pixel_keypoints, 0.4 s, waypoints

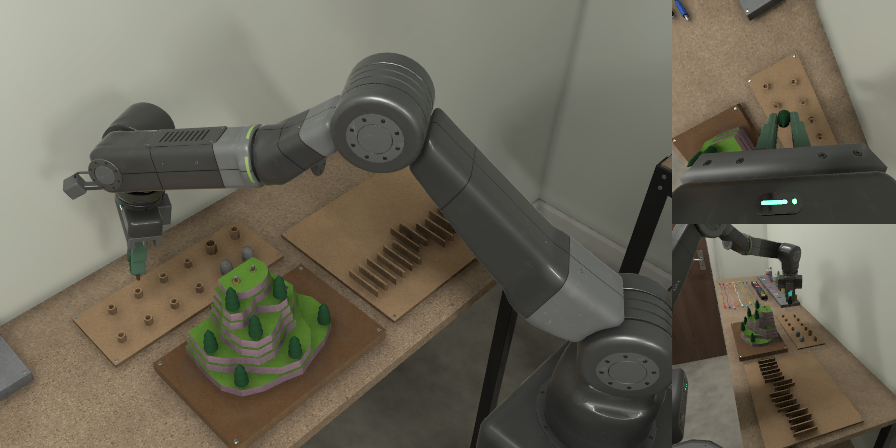R -302 55 1187, -18 77 62, -37 -64 68, 18. Base. Camera 972, -1 -73 -68

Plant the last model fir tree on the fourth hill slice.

R387400452385513455375493451 B500500500
